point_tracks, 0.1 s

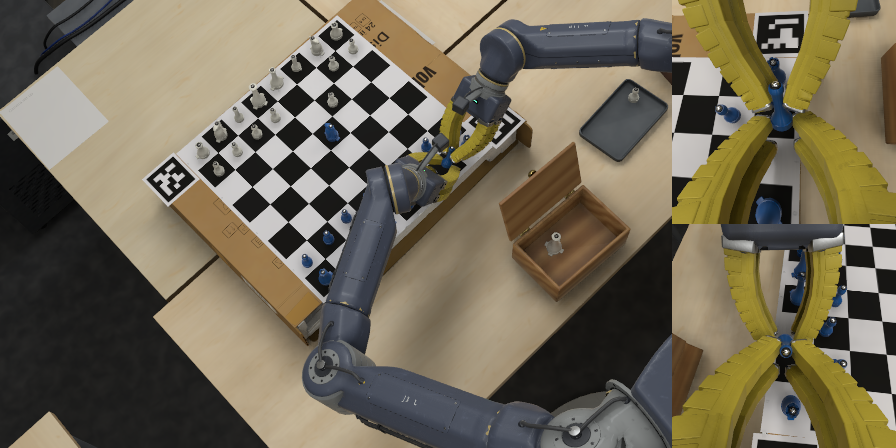R 228 -136 1924, -36 78 52, -68 -60 42, 6. L 211 -104 1944, 50 -19 84, 77 55 -33, 18. Camera 2653, -13 -38 -92
0: (479.5, 101.4, 1.863)
1: (457.2, 157.0, 1.919)
2: (447.4, 149.3, 1.930)
10: (416.1, 179.4, 1.842)
11: (450.2, 175.2, 1.938)
12: (434.9, 165.0, 1.950)

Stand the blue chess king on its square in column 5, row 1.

0: (479.3, 101.5, 1.863)
1: (455.9, 156.3, 1.920)
2: (448.4, 150.4, 1.929)
10: (416.4, 179.0, 1.843)
11: (453.4, 176.7, 1.935)
12: (432.2, 162.7, 1.953)
